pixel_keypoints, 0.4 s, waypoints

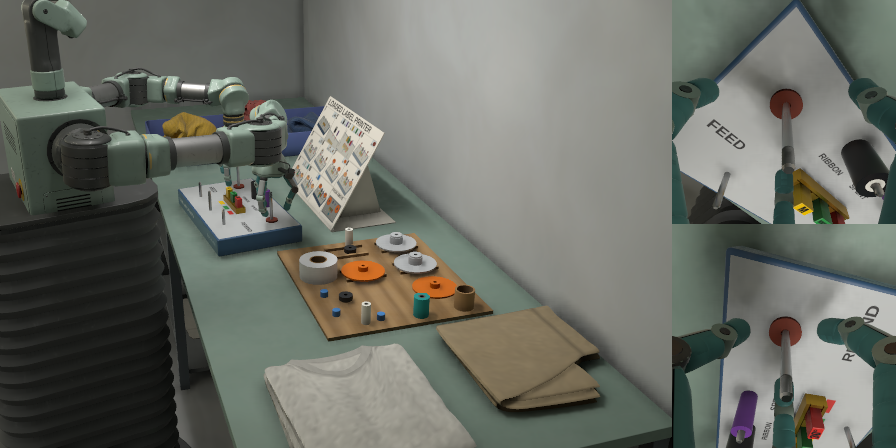R -168 -47 2068, 0 92 39, -99 5 -12, 60, tips 0 -38 147, 33 19 147, -33 19 147. L -288 -145 2295, 1 92 40, 97 -10 22, 108, tips 0 63 148, 54 -32 148, -52 -30 148. Base. Camera 866, 0 -92 -40

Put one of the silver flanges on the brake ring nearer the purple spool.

R438372467456439468422441467t500498500i502501500m498501500 L397330488423388489376393487t500505499i505498499m493496498 B500500500
